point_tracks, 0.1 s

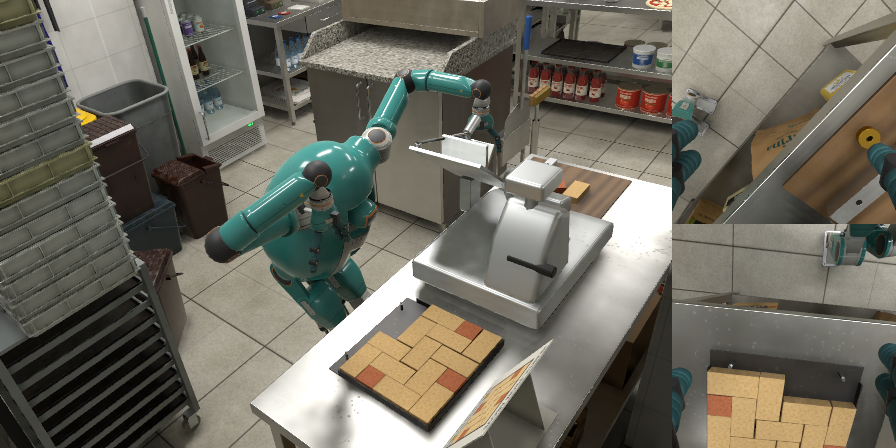R -18 73 1562, 12 82 56, 54 -53 66, 126, tips 0 -75 146, 12 74 147, -12 74 147. L 535 -275 2177, 12 83 55, 99 -6 -13, 119, tips 0 69 146, 12 -68 147, -12 -67 147. Base. Camera 1190, -12 -82 -56
0: (322.5, 212.9, 1.495)
1: (312.9, 266.0, 1.514)
2: (342.7, 235.5, 1.610)
3: (0.000, -0.075, 0.146)
4: (0.012, 0.074, 0.147)
5: (-0.012, 0.074, 0.147)
10: (479.5, 119.2, 2.111)
11: (498.2, 147.7, 2.168)
12: (460.0, 150.4, 2.186)
13: (0.000, 0.069, 0.146)
14: (0.012, -0.068, 0.147)
15: (-0.012, -0.067, 0.147)
base: (0.000, 0.000, 0.000)

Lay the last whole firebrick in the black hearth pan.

0: (322.3, 212.9, 1.495)
1: (312.7, 266.0, 1.514)
2: (342.6, 235.5, 1.610)
10: (479.4, 119.2, 2.111)
11: (498.1, 147.7, 2.168)
12: (459.9, 150.4, 2.186)
13: (0.000, 0.069, 0.145)
14: (0.012, -0.068, 0.146)
15: (-0.012, -0.068, 0.146)
base: (0.012, 0.030, -0.017)
